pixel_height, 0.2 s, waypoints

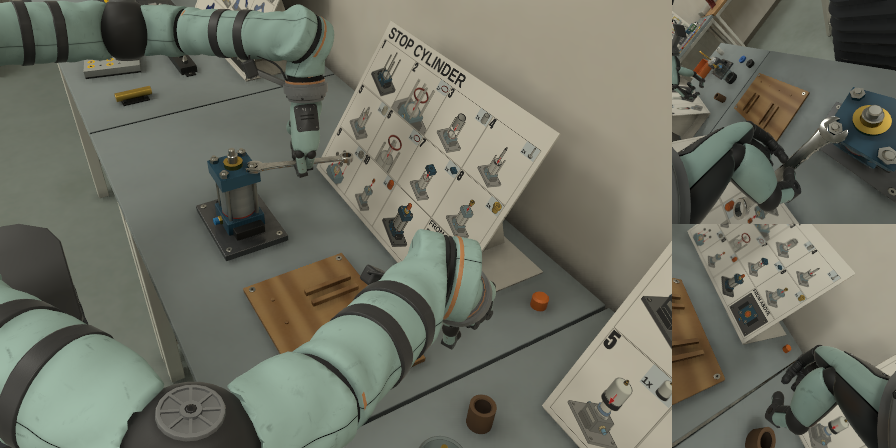R 149 579 494, 0 100 0, 67 0 74, 6, tips 15 26 91, 15 53 92, 6 36 62. L -63 565 832, -14 93 33, -24 -36 90, 3, tips 14 -27 91, 16 -47 92, 5 -38 53. Camera 687, 0 64 77, 100 0 0

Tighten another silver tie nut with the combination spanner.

R462333108500500500499t500499500m500500500 L297165121500503500497t501493497i501504498m500500500
